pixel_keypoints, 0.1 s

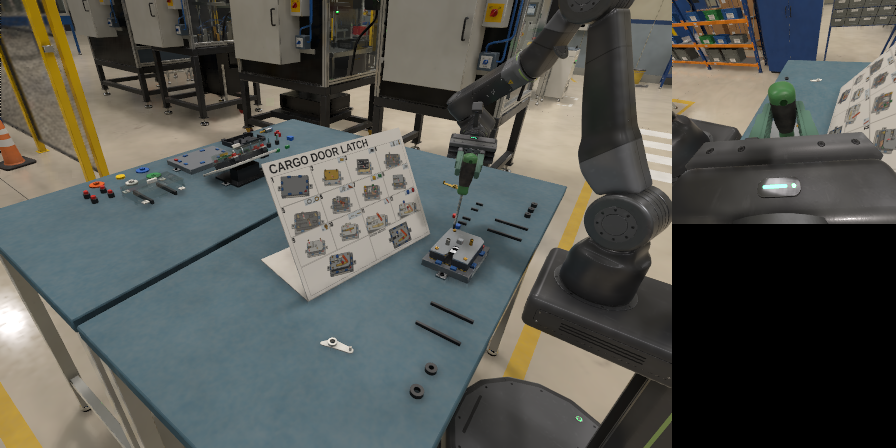R 311 -125 883, -34 69 -64, -94 -21 28, 32. Base. Camera 553, 2 -86 -52

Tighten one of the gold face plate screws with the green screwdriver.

R638381498634423506625422497 B500500500
